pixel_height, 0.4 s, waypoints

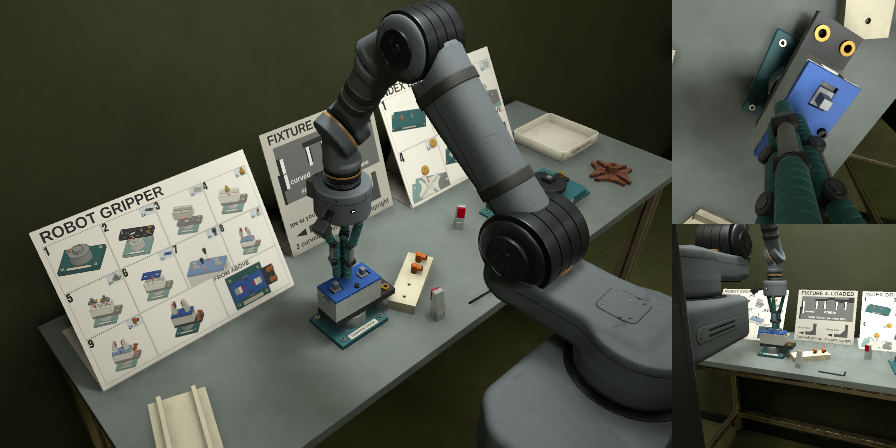R 6 763 890, 0 100 1, 94 0 34, 7. Base. Camera 884, -1 59 80, 100 1 0

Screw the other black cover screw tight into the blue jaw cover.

R342268121500597501493
